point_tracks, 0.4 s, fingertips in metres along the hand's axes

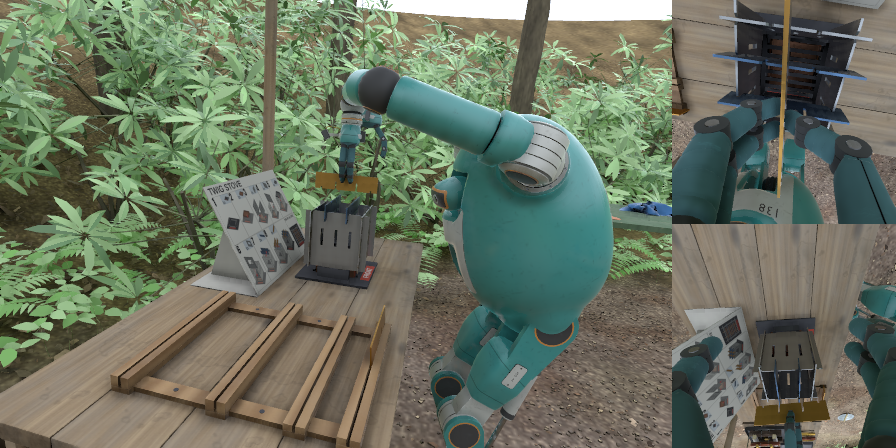R 102 -253 1403, -12 99 6, 97 13 -22, 110, tips 0 -64 146, 12 64 147, -12 63 147. L 31 -133 1148, -8 98 17, 15 -16 98, 0, tips 0 6 145, 12 -8 146, -12 -7 147. Base. Camera 448, 6 -96 -25
0: (368.4, 116.4, 1.396)
1: (346.2, 149.3, 1.418)
2: (382.7, 152.5, 1.388)
3 thumb: (0.000, -0.064, 0.146)
4 index: (0.012, 0.064, 0.147)
5 middle: (-0.012, 0.063, 0.147)
10: (349.6, 133.8, 1.128)
11: (346.4, 176.3, 1.158)
12: (345.5, 176.6, 1.139)
13 thumb: (0.000, 0.006, 0.145)
14 index: (0.012, -0.008, 0.146)
15 middle: (-0.012, -0.007, 0.147)
base: (0.000, 0.000, 0.000)

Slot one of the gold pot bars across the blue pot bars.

0: (368.5, 116.3, 1.396)
1: (346.2, 149.2, 1.417)
2: (382.8, 152.4, 1.388)
10: (349.8, 140.4, 1.160)
11: (346.9, 181.6, 1.191)
12: (345.5, 182.0, 1.171)
13 thumb: (0.000, -0.017, 0.132)
14 index: (0.012, 0.010, 0.137)
15 middle: (-0.012, 0.012, 0.137)
